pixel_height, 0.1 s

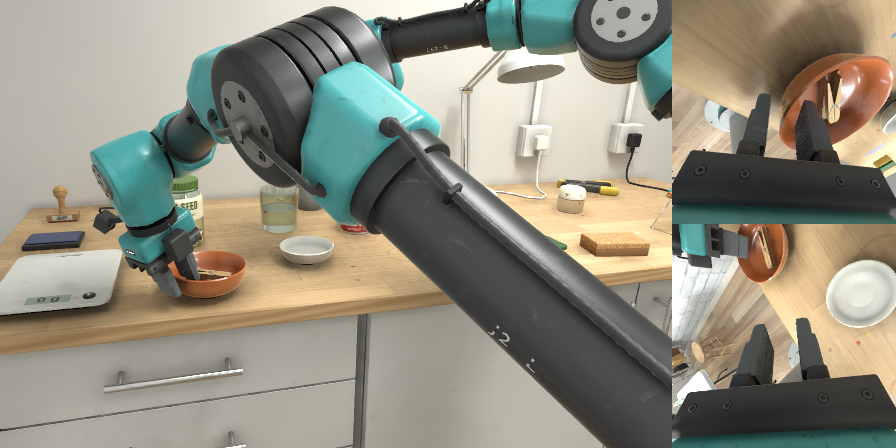R -32 198 876, -52 79 -32, 20 48 86, 26. L -228 341 737, 19 94 27, 55 -33 77, 28. Camera 383, 1 32 95, 100 -2 0

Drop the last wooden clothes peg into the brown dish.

R313167186 L177278043500500500508
